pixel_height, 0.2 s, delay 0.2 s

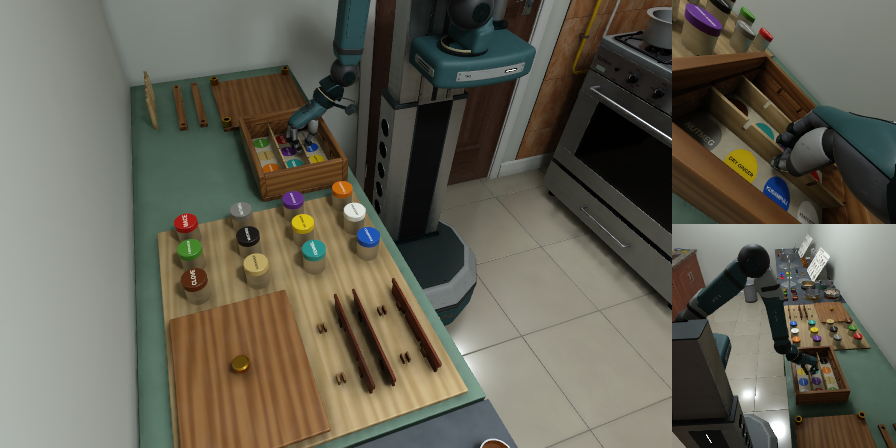R -91 723 1061, -7 100 -1, -94 -7 -33, 3, tips 14 38 125, 24 56 126, 6 56 125. Base. Camera 767, 0 70 72, 100 -1 0

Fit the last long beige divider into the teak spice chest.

R301146044500500500512t501494500i500507500m500506500 B500500500
